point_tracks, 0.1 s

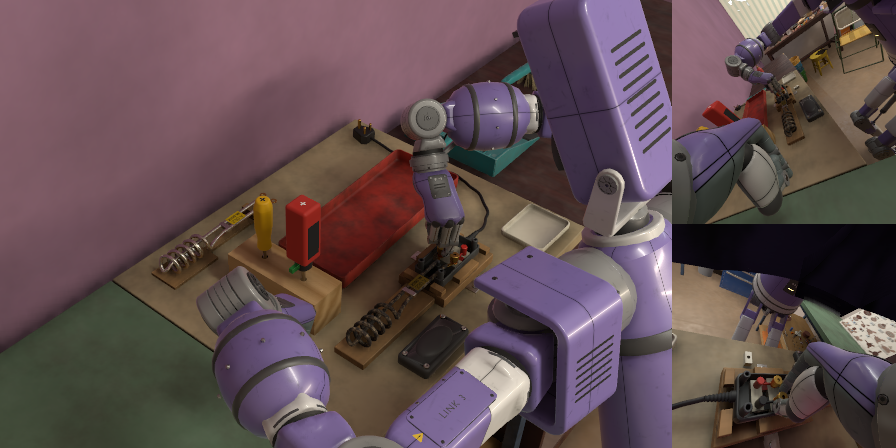R 186 37 1554, -2 78 63, 27 61 -75, 2, tips 16 35 125, 15 60 126, 7 44 64, -10 41 57. L -60 192 1242, -2 77 64, -49 55 -68, 0, tips 21 -44 80, 17 -46 124, 6 -44 75, -10 -40 66. Base. Camera 1926, 2 -77 -64
0: (448.8, 189.0, 1.479)
1: (439.5, 240.3, 1.562)
2: (444.2, 248.3, 1.546)
3: (0.016, 0.035, 0.125)
4: (0.015, 0.060, 0.126)
5: (0.007, 0.044, 0.064)
6: (-0.010, 0.041, 0.057)
10: (291.1, 299.1, 1.165)
11: (288.0, 365.4, 1.235)
12: (295.4, 356.0, 1.248)
13: (0.021, -0.044, 0.080)
14: (0.017, -0.046, 0.124)
15: (0.006, -0.044, 0.075)
16: (-0.010, -0.040, 0.066)
base: (0.000, 0.000, 0.000)

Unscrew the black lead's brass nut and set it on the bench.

0: (449.1, 189.0, 1.477)
1: (439.8, 240.1, 1.561)
2: (444.0, 247.4, 1.546)
3: (0.015, 0.047, 0.121)
4: (0.017, 0.049, 0.122)
5: (0.007, 0.045, 0.063)
6: (-0.010, 0.043, 0.056)
10: (291.4, 298.9, 1.165)
11: (288.3, 365.0, 1.235)
12: (295.8, 355.6, 1.248)
14: (0.017, -0.047, 0.125)
16: (-0.010, -0.040, 0.067)
